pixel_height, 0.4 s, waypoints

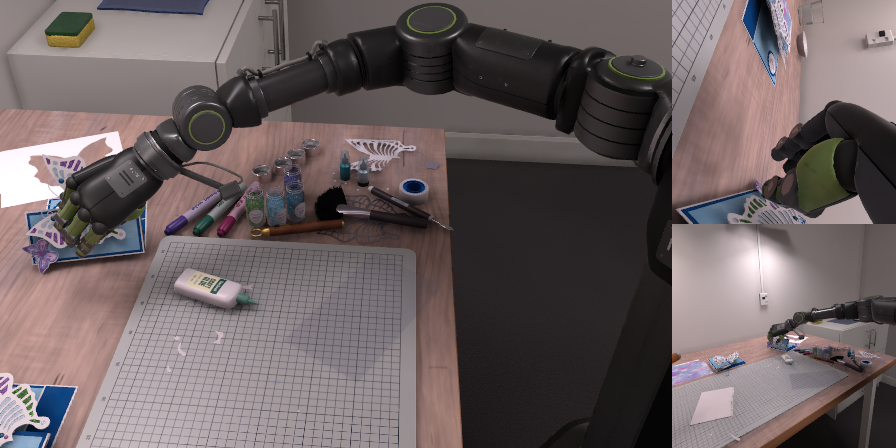R -312 612 730, -57 80 19, -50 -16 -85, 17, tips 16 34 114, 25 68 114, 7 66 115, -11 69 111, -27 63 99. Camera 676, 0 63 78, 100 0 0

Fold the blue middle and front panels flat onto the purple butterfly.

R074186126520488513483t500509499i500493499m500490499r500493500l499493499
